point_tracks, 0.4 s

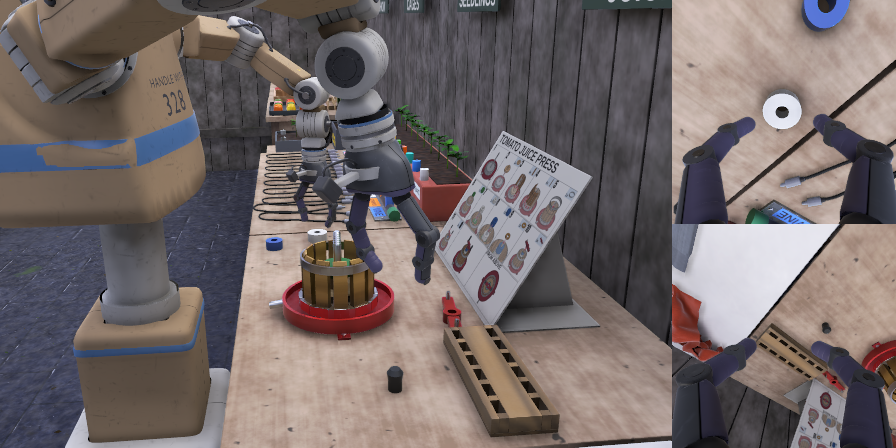R 70 48 738, 23 91 34, -66 -11 74, 56, tips 0 -37 146, 0 36 146. L -49 -12 1582, 2 95 31, -76 -18 62, 60, tips 0 38 146, 0 -38 147. Base. Camera 533, -2 -95 -31
0: (374.7, 166.6, 0.698)
1: (421.3, 270.5, 0.710)
2: (372.9, 259.8, 0.767)
3: (0.000, -0.037, 0.146)
4: (0.000, 0.036, 0.146)
10: (313.6, 170.5, 1.544)
11: (303.4, 215.2, 1.606)
12: (327.5, 220.9, 1.557)
13: (0.000, 0.038, 0.146)
14: (0.000, -0.038, 0.147)
base: (0.000, 0.000, 0.000)

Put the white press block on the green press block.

0: (374.6, 166.6, 0.697)
1: (421.3, 270.5, 0.710)
2: (372.7, 259.6, 0.767)
10: (313.9, 172.0, 1.544)
11: (303.6, 216.5, 1.606)
12: (327.9, 222.4, 1.557)
13: (0.000, 0.039, 0.146)
